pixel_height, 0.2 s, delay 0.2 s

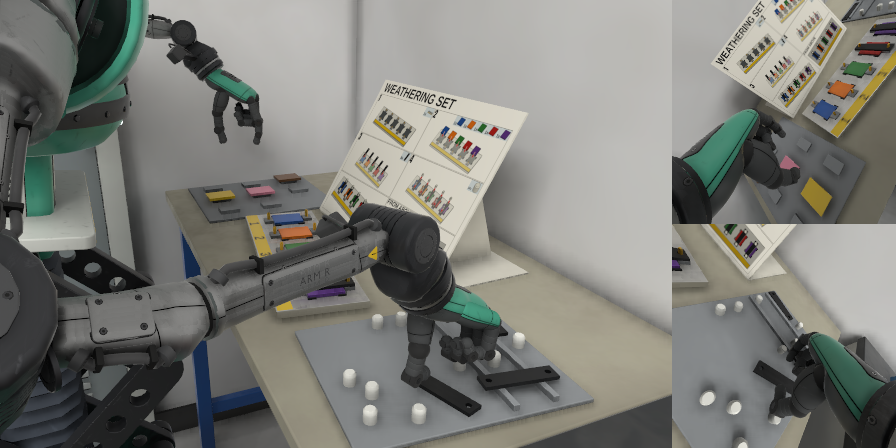R 117 385 551, 0 100 0, 74 0 67, 25, tips 16 19 106, 16 75 108, 7 44 74, -10 40 66, -22 39 60. L -194 258 1177, 0 100 0, -99 0 10, 35, tips 15 -12 124, 15 -81 126, 7 -43 74, -10 -40 66, -21 -39 60. Base. Camera 413, 0 35 94, 100 0 0

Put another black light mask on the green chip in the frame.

R438373027500501500500t500500500m500500500r500500499l500500500 L239136155500500500501t500500500m500500500r500500499l500500500 B500500500
